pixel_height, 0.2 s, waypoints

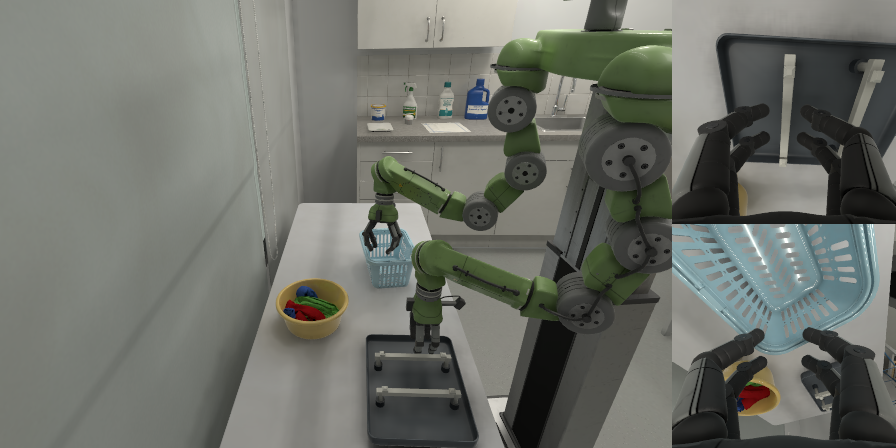R 137 658 1119, -4 98 -19, 89 -5 -45, 42, tips 19 -29 146, 18 29 146, -18 29 147, -18 -29 147. L 205 724 754, -1 100 0, -3 0 -100, 34, tips 19 25 146, 18 -24 146, -18 -25 146, -18 24 146. Base. Camera 821, -1 45 89, 100 2 0

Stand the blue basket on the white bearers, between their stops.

R378228168516562492501t500501500i500500500m500500500r500501500 L404310138510479501508t500503500i500496500m500496500r500504500 B500500500
